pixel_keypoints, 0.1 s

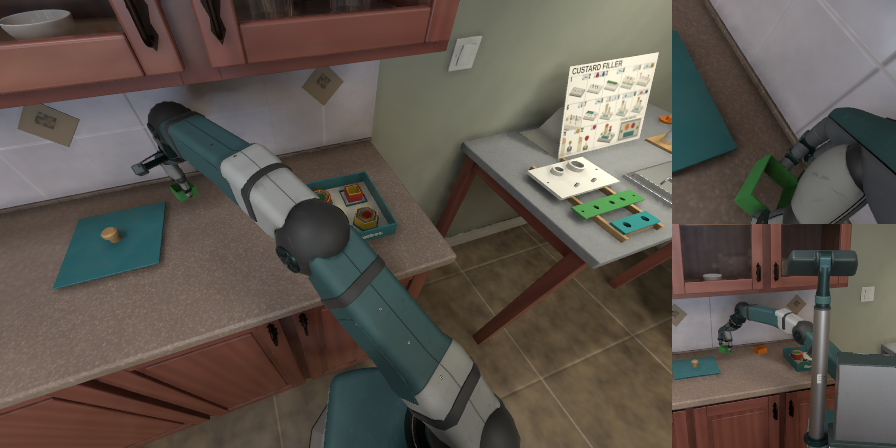R -390 -95 685, -3 67 74, -71 -54 46, 28, tips 15 16 124, 15 73 125, 6 43 72. Base. Head 6 50. Camera 1426, 0 -65 -76

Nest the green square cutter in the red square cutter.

R320371470349439482340429475t500502500i499498501m500500500 B500500500
